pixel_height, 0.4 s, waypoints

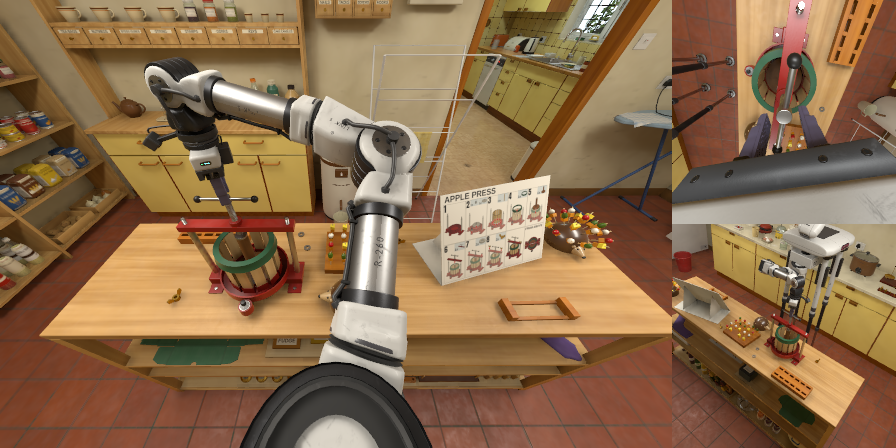R -262 314 426, 0 100 0, -39 0 92, 40. Base. Head 0 44. Camera 667, 0 69 72, 100 0 0

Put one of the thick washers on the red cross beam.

R243175379500510500506
